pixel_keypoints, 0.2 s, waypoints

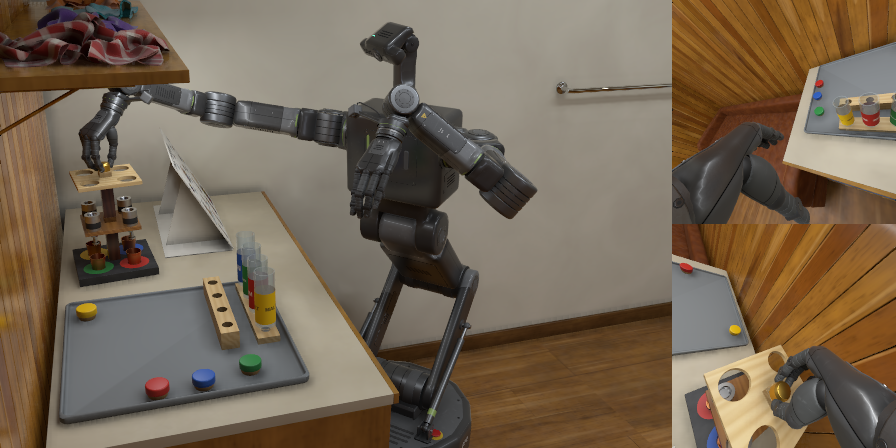R -595 -152 1820, -2 93 38, -53 31 -79, 21, tips 14 28 124, 25 63 126, 6 64 125, -10 40 63, -21 40 56. L 70 -47 1516, -1 92 38, 50 -33 80, 96, tips 15 12 123, 21 -106 124, 4 -106 125, -13 -107 122, -28 -104 102. Base. Camera 1665, 1 -93 -38

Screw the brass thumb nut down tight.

R263342500273409495263412504t503526491i497485495m500490496r500500498l500500498 L533385500 B500500500
